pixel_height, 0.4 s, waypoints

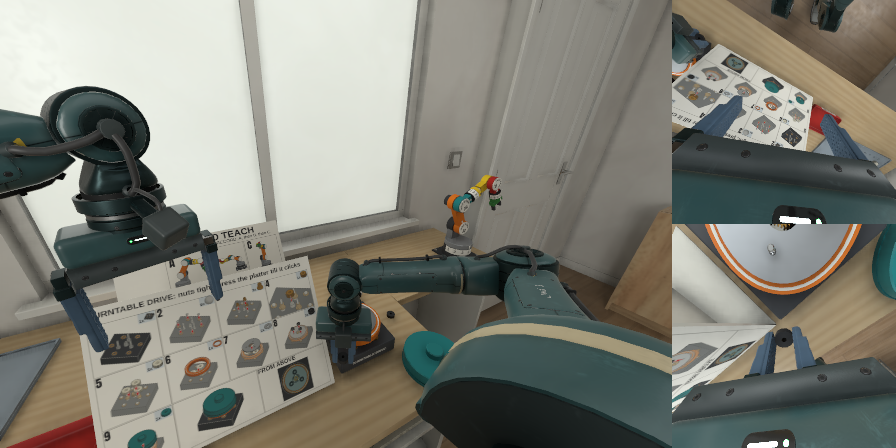R 16 491 384, 0 100 0, 100 0 -5, 24. L -210 218 234, 0 100 0, -74 0 -68, 110. Base. Camera 574, 0 40 91, 100 0 0

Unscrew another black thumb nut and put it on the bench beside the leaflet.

R336405028499569500494 L164309356
